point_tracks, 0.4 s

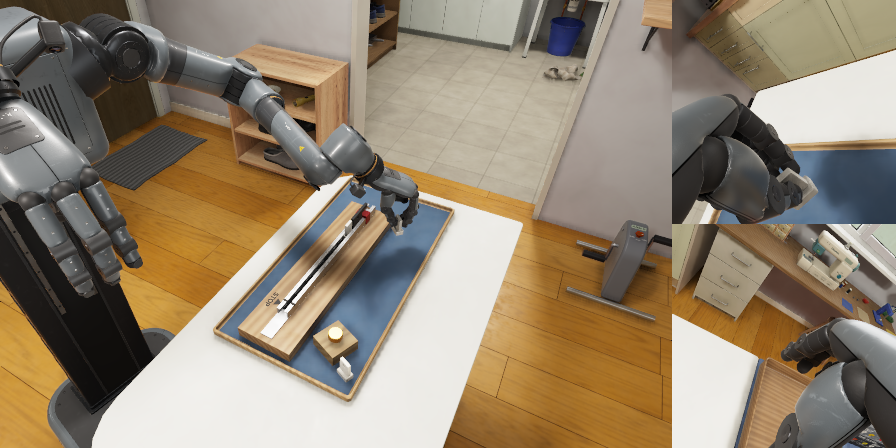R -245 11 455, 0 76 65, 76 42 -49, 96, tips 17 -13 122, 29 106 123, 6 107 125, -18 107 121. L 137 -9 1006, 7 74 67, -99 15 -8, 3, tips 17 -37 124, 24 -58 125, 6 -55 125, -13 -41 59. Base. Camera 1541, 0 -76 -65
0: (35.7, 125.4, 0.376)
1: (59.6, 210.1, 0.483)
2: (118.0, 261.6, 0.426)
3: (0.017, -0.013, 0.122)
4: (0.029, 0.106, 0.123)
5: (0.006, 0.107, 0.125)
6: (-0.018, 0.107, 0.121)
10: (399.2, 174.3, 0.926)
11: (392.6, 219.8, 1.005)
12: (402.8, 218.2, 1.006)
13: (0.017, -0.037, 0.124)
14: (0.024, -0.058, 0.125)
15: (0.006, -0.055, 0.125)
16: (-0.013, -0.041, 0.059)
base: (0.000, 0.000, 0.000)

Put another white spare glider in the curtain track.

0: (35.0, 125.2, 0.376)
1: (59.1, 210.0, 0.483)
2: (117.5, 261.5, 0.426)
10: (372.0, 179.9, 0.871)
11: (368.1, 227.4, 0.950)
12: (377.8, 227.1, 0.948)
13: (0.017, -0.044, 0.122)
14: (0.024, -0.055, 0.123)
15: (0.006, -0.051, 0.123)
